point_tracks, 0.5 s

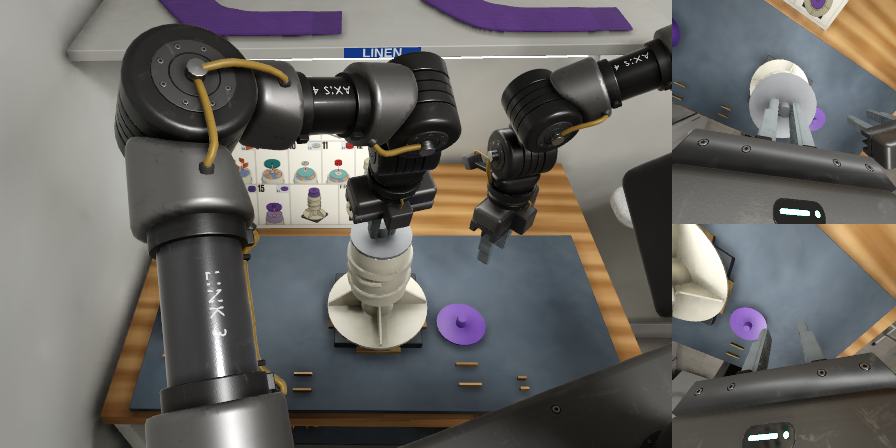R 265 41 891, 2 69 73, 72 -52 47, 38. L 69 5 790, -4 48 88, 97 -20 15, 16. Base. Camera 814, -2 -69 -73
0: (506.9, 195.7, 0.804)
1: (481.8, 256.5, 0.878)
2: (501.5, 238.1, 0.905)
10: (391.7, 182.8, 0.684)
11: (392.5, 224.2, 0.792)
12: (369.3, 229.1, 0.787)
base: (0.000, 0.000, 0.000)

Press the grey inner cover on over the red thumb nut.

0: (506.9, 195.7, 0.804)
1: (481.8, 256.6, 0.878)
2: (501.5, 238.2, 0.905)
10: (390.9, 193.2, 0.698)
11: (389.1, 233.1, 0.805)
12: (371.6, 236.8, 0.801)
